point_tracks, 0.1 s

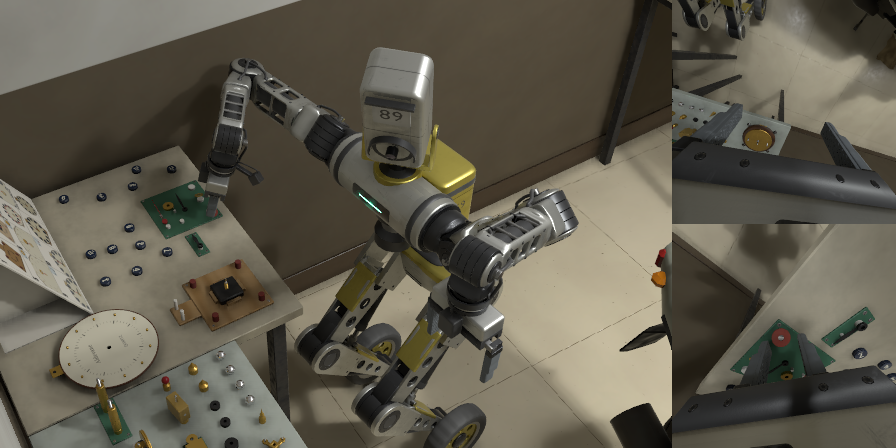R -290 -45 2074, -26 67 69, -6 70 -71, 38. L 198 201 1410, -1 71 70, 62 55 -55, 110. Base. Camera 1469, 1 -71 -70
0: (220.2, 167.3, 1.991)
1: (213.5, 195.5, 2.095)
2: (209.6, 212.5, 2.054)
10: (467.3, 300.2, 1.326)
11: (487.9, 375.3, 1.374)
12: (430.9, 323.8, 1.446)
base: (0.000, 0.000, 0.000)

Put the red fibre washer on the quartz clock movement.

0: (224.8, 172.3, 1.989)
1: (215.8, 196.6, 2.096)
2: (207.1, 213.0, 2.056)
10: (467.3, 300.4, 1.326)
11: (487.9, 375.5, 1.374)
12: (430.9, 324.0, 1.446)
